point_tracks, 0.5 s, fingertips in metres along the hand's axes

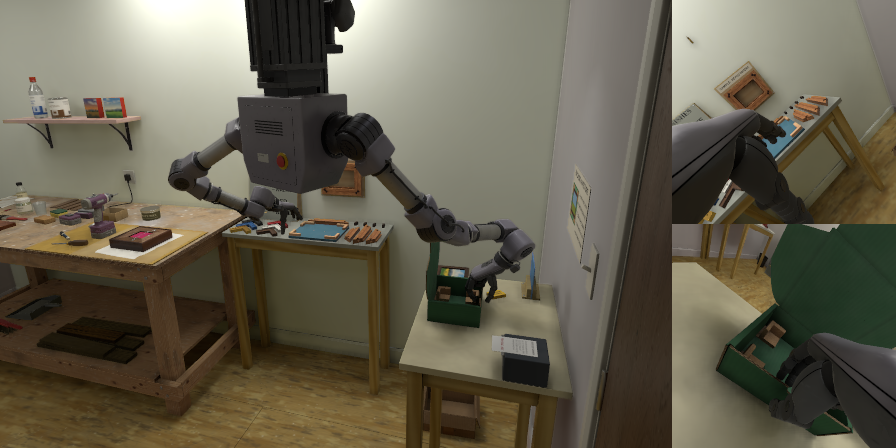R 484 247 1552, 4 95 32, -94 -7 32, 26, tips 15 27 124, 22 68 125, 5 67 125, -11 40 66, -27 38 60. L -193 3 2001, 18 84 51, -53 52 -67, 96, tips 15 12 123, 26 -105 124, 5 -106 125, -16 -106 122, -40 -102 103. Base. Camera 811, -4 -95 -32
0: (482.4, 264.1, 1.513)
1: (487.3, 298.0, 1.544)
2: (473.0, 296.3, 1.559)
3 thumb: (0.015, 0.027, 0.124)
4 index: (0.022, 0.068, 0.125)
5 middle: (0.005, 0.067, 0.125)
6 ring: (-0.011, 0.040, 0.066)
7 little: (-0.027, 0.038, 0.060)
10: (283.5, 199.4, 1.940)
11: (281.9, 230.8, 1.963)
12: (298.1, 216.7, 2.040)
13 thumb: (0.015, 0.012, 0.123)
14 index: (0.026, -0.105, 0.124)
15 middle: (0.005, -0.106, 0.125)
16 ring: (-0.016, -0.106, 0.122)
17 little: (-0.040, -0.102, 0.103)
base: (0.000, 0.000, 0.000)

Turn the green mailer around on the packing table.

0: (482.4, 264.1, 1.513)
1: (485.3, 297.7, 1.546)
2: (474.9, 296.5, 1.557)
3 thumb: (0.015, 0.032, 0.124)
4 index: (0.022, 0.060, 0.125)
5 middle: (0.005, 0.059, 0.125)
